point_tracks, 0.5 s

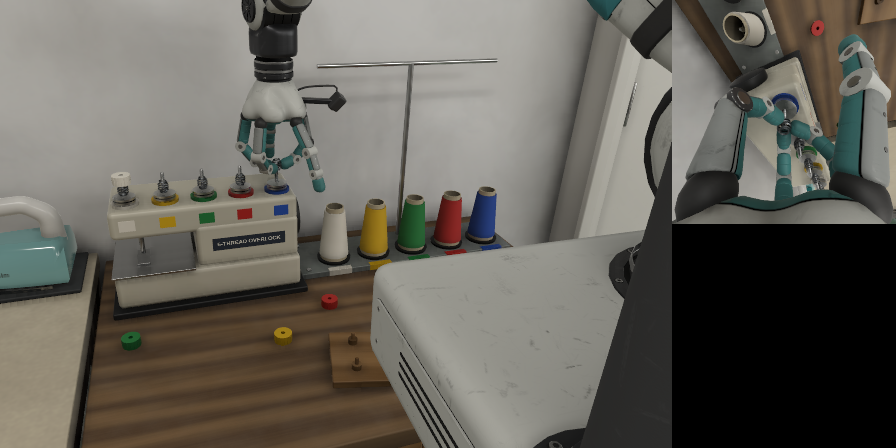R -98 -89 895, -2 90 44, -85 21 -48, 12, tips 0 -14 132, 90 -29 145, 9 11 132, -8 11 132, -90 -29 145. Base. Camera 524, 2 -90 -44
0: (273.7, 96.4, 0.842)
1: (284.3, 167.5, 0.903)
2: (266.9, 170.6, 0.888)
3: (0.000, -0.014, 0.132)
4: (0.090, -0.029, 0.145)
5: (0.009, 0.011, 0.132)
6: (-0.008, 0.011, 0.132)
7: (-0.090, -0.029, 0.145)
base: (0.000, 0.000, 0.000)

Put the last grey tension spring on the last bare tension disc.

0: (273.8, 108.3, 0.851)
1: (284.5, 177.8, 0.911)
2: (266.9, 181.3, 0.896)
3: (0.000, -0.015, 0.132)
5: (0.009, 0.012, 0.132)
